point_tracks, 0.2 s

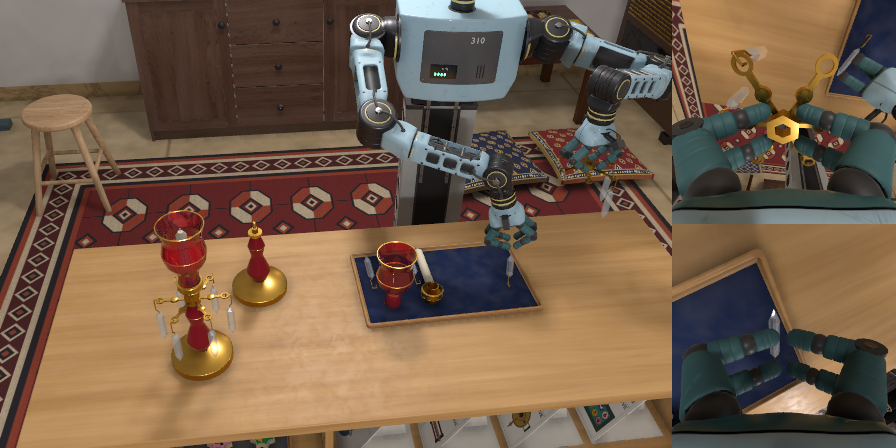R 438 57 1632, 30 80 52, 93 -12 -35, 6, tips 19 -11 107, 19 11 106, -19 10 107, -19 -10 107. L 592 -128 1561, 1 79 62, -96 18 -21, 21, tips 19 18 109, 19 -19 110, -19 -19 109, -19 18 108. Base. Camera 1118, 1 -78 -62
0: (504.3, 206.7, 1.570)
1: (506.9, 246.8, 1.637)
2: (517.6, 245.7, 1.628)
3: (0.019, -0.011, 0.107)
4: (0.019, 0.011, 0.106)
5: (-0.019, 0.010, 0.107)
6: (-0.019, -0.010, 0.107)
10: (597.4, 124.1, 1.487)
11: (577.6, 170.2, 1.556)
12: (593.1, 167.5, 1.565)
13: (0.019, 0.018, 0.109)
14: (0.019, -0.019, 0.110)
15: (-0.019, -0.019, 0.109)
16: (-0.019, 0.018, 0.108)
base: (0.000, 0.000, 0.000)

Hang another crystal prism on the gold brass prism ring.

0: (503.0, 202.1, 1.567)
1: (513.1, 242.2, 1.626)
2: (521.4, 239.8, 1.620)
3: (0.019, -0.008, 0.109)
4: (0.019, 0.008, 0.109)
5: (-0.019, 0.008, 0.109)
6: (-0.019, -0.008, 0.109)
10: (597.3, 123.9, 1.487)
11: (580.5, 169.6, 1.558)
12: (590.4, 167.7, 1.563)
13: (0.019, 0.011, 0.105)
14: (0.019, -0.005, 0.100)
15: (-0.019, -0.007, 0.101)
16: (-0.019, 0.006, 0.101)
